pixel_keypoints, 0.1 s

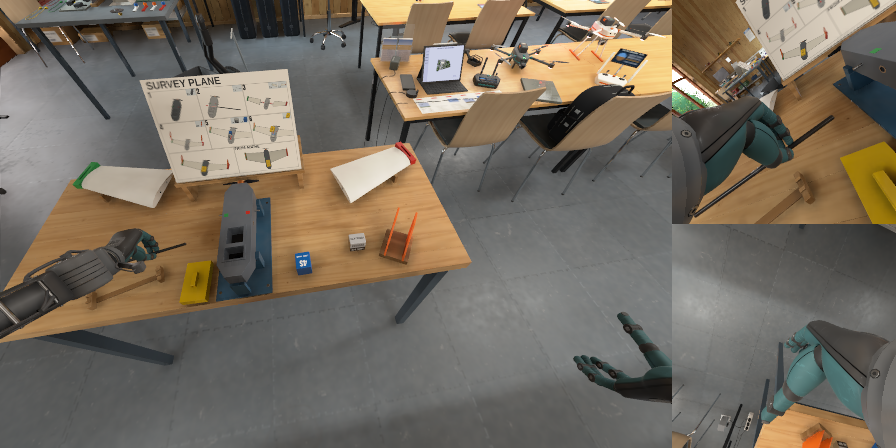R 527 228 488, 11 -41 90, -7 90 42, 96, tips 15 -12 123, 21 106 124, 4 106 125, -13 107 122. L -513 78 705, -6 40 92, 27 89 -37, 3, tips 16 -37 124, 23 -55 125, 7 -54 125, -10 -42 56. Base. Head 8 55. Camera 720, 0 -57 -82

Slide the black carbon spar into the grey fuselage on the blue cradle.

R838773501t500500500i500500500r500500500 L299503516328531516328524511t501485495i498505498m499509496r500500500 B500500500
